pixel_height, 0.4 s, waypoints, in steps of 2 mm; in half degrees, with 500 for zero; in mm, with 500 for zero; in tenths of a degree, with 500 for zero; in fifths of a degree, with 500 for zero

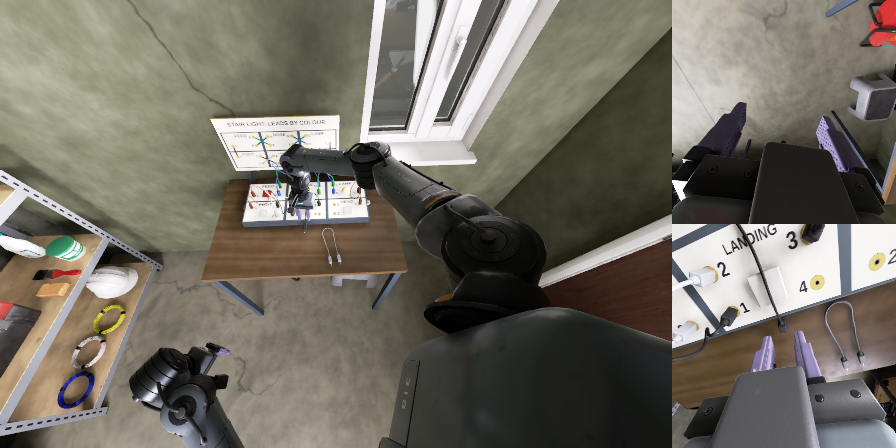R -133 777 538, -1 100 -10, 100 0 -9, 28. L -332 717 -8, 0 100 0, 36 0 93, 94. Base. Head -69 57. Camera 1668, 0 84 54, 100 0 0

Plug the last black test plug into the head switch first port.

R304224419493499500500 L211371475 B500500500 E500500
